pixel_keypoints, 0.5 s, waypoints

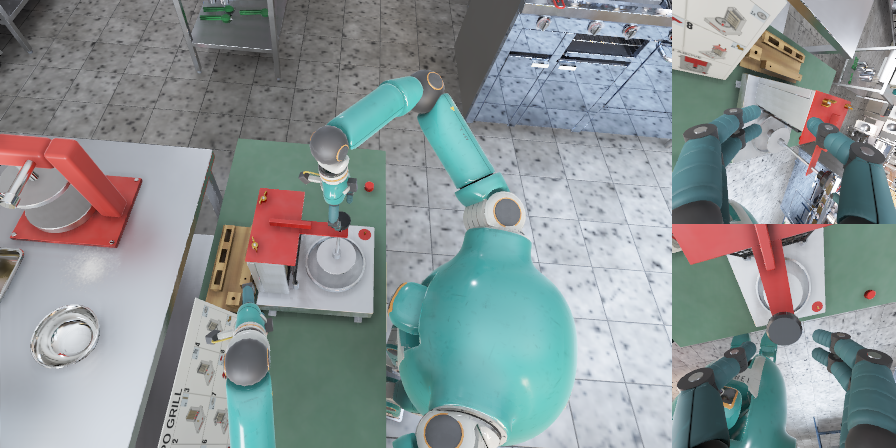R 12 -30 900, 11 50 86, 23 -85 47, 62, tips 0 -40 145, 12 39 146, -12 39 147. L -183 178 826, -17 -19 97, -12 -97 -21, 50, tips 0 34 146, 12 -33 147, -12 -33 147. Base. Camera 1174, 5 -48 -88

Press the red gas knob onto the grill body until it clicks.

R499437500t500500499i500501500m500500500 L414655500414598501420638499t500500500i500499500m500500500 B500500500
